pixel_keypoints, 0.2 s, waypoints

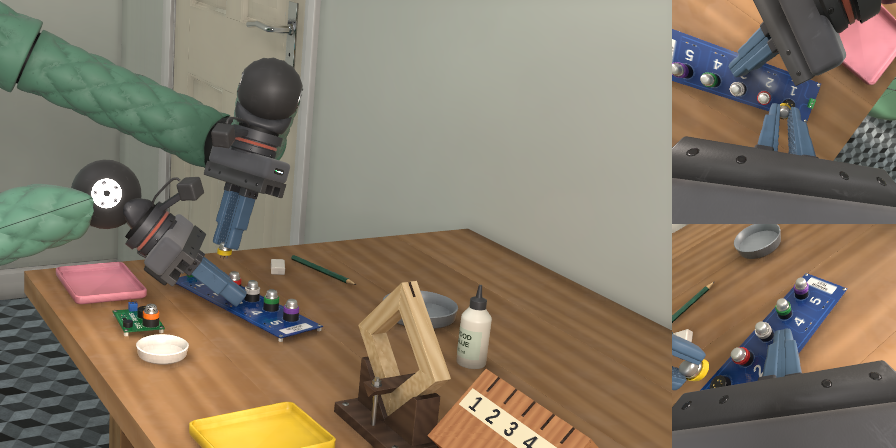R -132 91 1406, 77 62 17, -2 28 -96, 0. L -147 19 1470, -28 96 4, -75 -25 61, 12. Camera 523, 7 -95 -29

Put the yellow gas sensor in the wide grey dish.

R328530502399612504398622501 L444392493414517490425522495
